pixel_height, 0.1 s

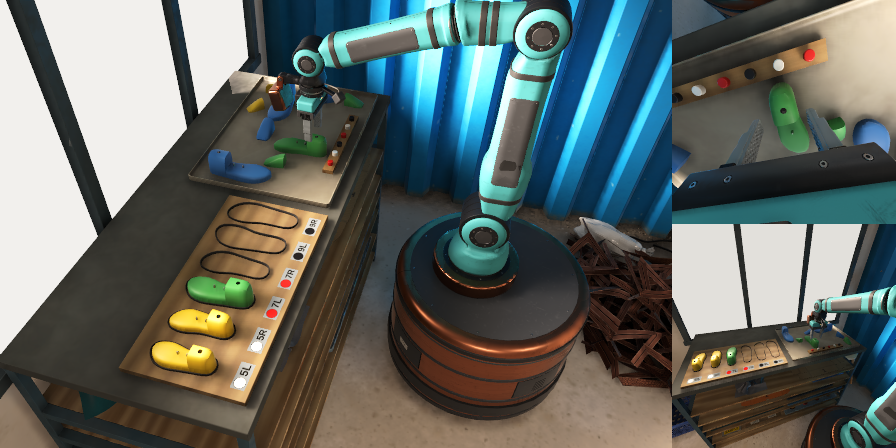R -54 946 1351, 0 100 0, -33 0 -94, 61. Camera 1025, 1 70 72, 100 -1 0

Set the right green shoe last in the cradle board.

R312138048
